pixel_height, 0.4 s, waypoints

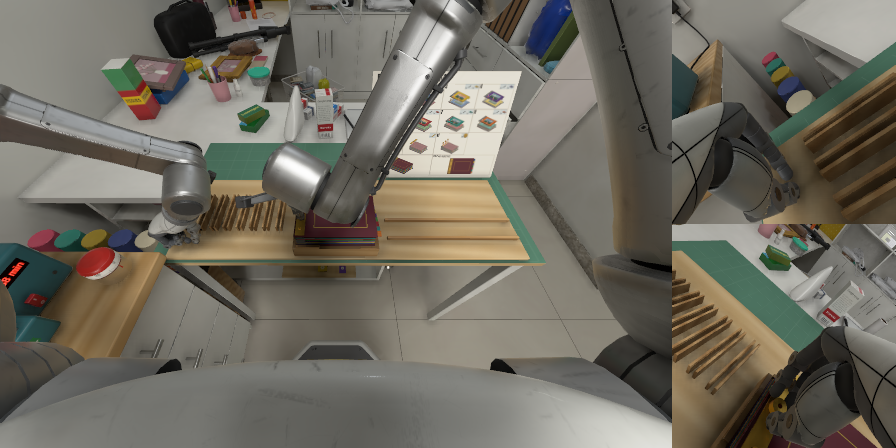R -85 423 337, 1 100 0, -14 0 99, 12, tips 16 35 134, 26 67 136, 6 61 135, -11 46 60. L -385 513 306, 0 100 0, 100 0 0, 0, tips 17 -41 133, 18 -62 134, 7 -47 79, -11 -44 69. Base. Head 0 55. Camera 536, 0 82 57, 100 0 0

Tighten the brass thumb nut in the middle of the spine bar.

R299209113499394500510t499496500i500503500m501510500r500498508 L191240019499500500503t500505501i499496501m500500500r500500500 B500500500 E500500
